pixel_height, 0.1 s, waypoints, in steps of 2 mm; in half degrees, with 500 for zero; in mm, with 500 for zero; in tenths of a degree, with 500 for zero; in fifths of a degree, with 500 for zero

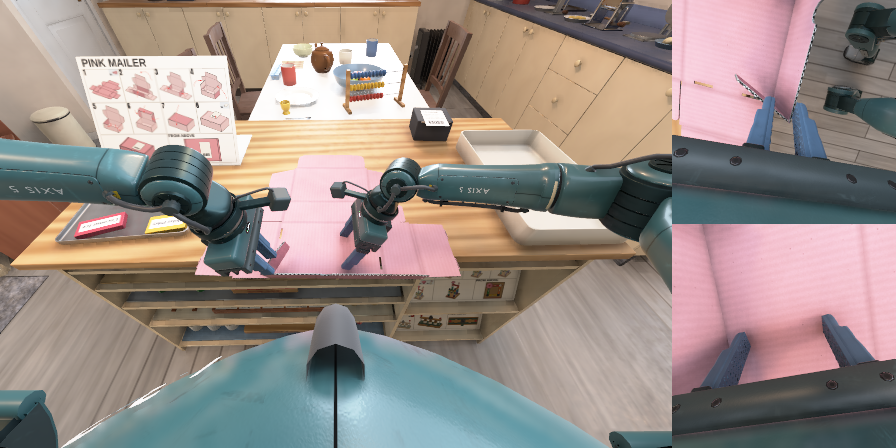R 24 455 337, -42 91 -1, -3 0 100, 80. L -121 373 247, 25 96 13, 1 13 -99, 21. Base. Head 0 48. Camera 1273, 0 74 67, 100 0 0

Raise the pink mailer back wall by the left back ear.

R346248406499499500501 L248245458495500499493 B500500500 E501499
